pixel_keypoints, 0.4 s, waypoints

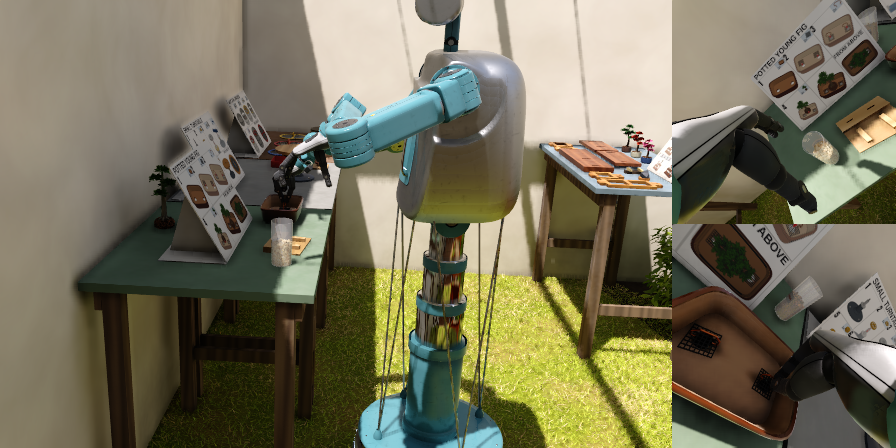R -177 -85 2335, 0 91 42, -98 -9 19, 0, tips 16 39 124, 17 52 126, 7 44 69. L -78 -111 1793, -4 95 30, 100 5 -4, 96, tips 15 12 123, 21 -106 124, 4 -106 125. Base. Camera 678, 4 -95 -30

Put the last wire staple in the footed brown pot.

R448412509451462503445461503t501504499i501495499m500500501 L471369500
